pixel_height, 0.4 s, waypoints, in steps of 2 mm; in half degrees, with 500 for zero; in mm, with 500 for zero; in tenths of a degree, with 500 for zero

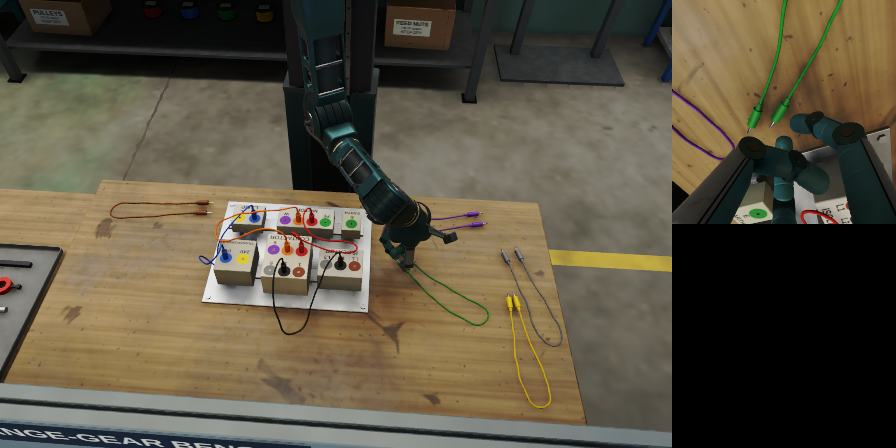R 151 977 706, 0 100 0, -83 0 -56, 25, tips 0 30 106, 14 8 152, -14 8 152. Base. Camera 1866, 0 77 63, 100 0 0

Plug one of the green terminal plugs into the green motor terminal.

R401258440500500500503t500449530i506504484m494503484 B500500500
